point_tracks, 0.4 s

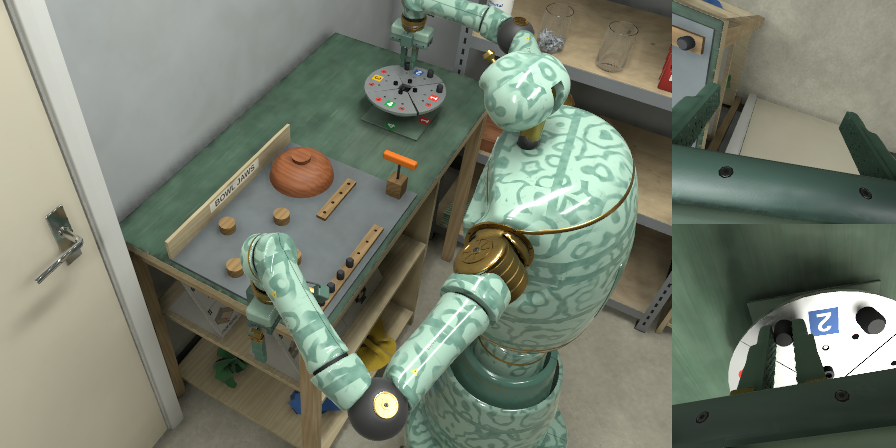R 209 -466 1880, -3 68 73, 89 36 -29, 17. L -110 195 1191, -1 68 73, -39 67 -63, 110. Base. Camera 1178, 2 -68 -74
0: (411.9, 25.2, 1.792)
1: (401.2, 60.7, 1.885)
2: (412.8, 64.3, 1.875)
10: (271.5, 289.4, 1.103)
11: (258.8, 357.1, 1.150)
12: (290.5, 302.3, 1.232)
base: (0.000, 0.000, 0.000)

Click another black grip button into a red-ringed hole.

0: (411.0, 29.2, 1.802)
1: (403.4, 65.3, 1.892)
2: (409.7, 67.2, 1.886)
10: (271.0, 288.5, 1.104)
11: (258.4, 356.3, 1.151)
12: (290.1, 301.7, 1.233)
